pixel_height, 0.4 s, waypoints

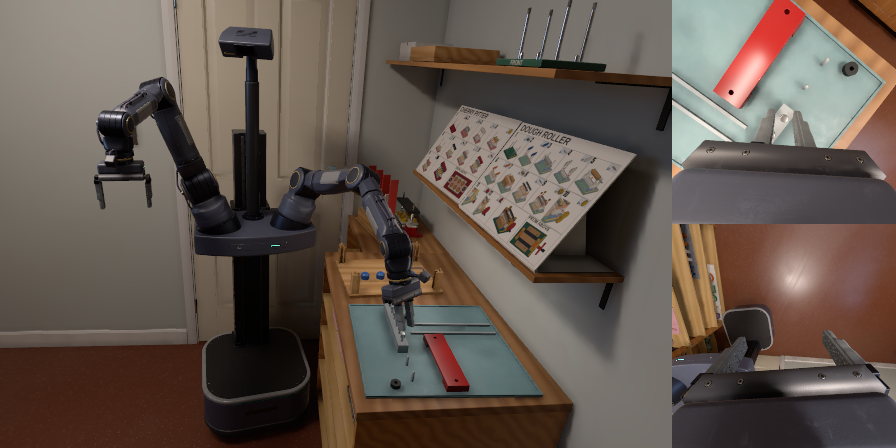R -571 423 1124, 0 100 0, -96 0 -29, 110. L 242 681 983, 21 94 -28, -80 0 -60, 25. Base. Camera 772, 2 37 93, 100 -7 0

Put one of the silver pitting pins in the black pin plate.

R125203349 L403331065500500500482
